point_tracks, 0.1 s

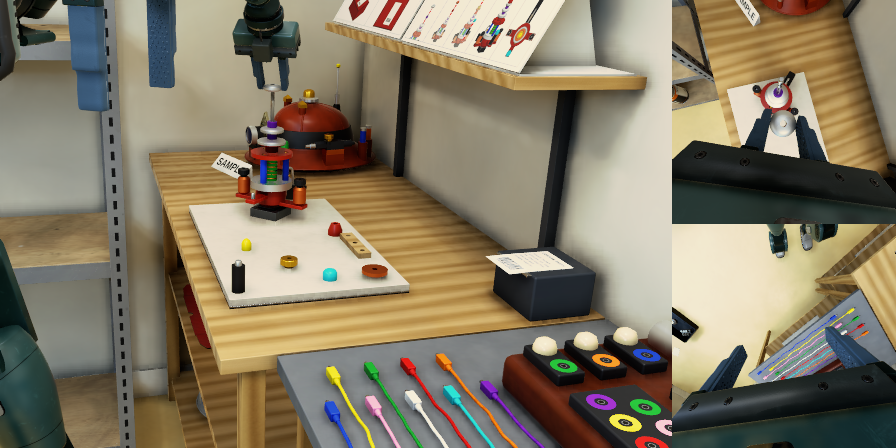R -163 -112 611, -4 95 32, 20 -31 93, 110. L -118 -265 1436, 5 67 74, 99 9 -14, 35. Base. Camera 1273, 4 -95 -32
0: (122.7, -80.7, 0.572)
1: (89.0, 94.0, 0.550)
2: (163.1, 71.4, 0.671)
10: (264.4, 25.8, 1.347)
11: (286.0, 81.9, 1.432)
12: (257.5, 80.0, 1.440)
base: (0.000, 0.000, 0.000)

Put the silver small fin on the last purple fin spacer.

0: (123.0, -80.4, 0.572)
1: (89.2, 94.1, 0.550)
2: (163.2, 71.6, 0.671)
10: (266.2, 12.5, 1.365)
11: (284.4, 68.4, 1.452)
12: (260.6, 67.0, 1.457)
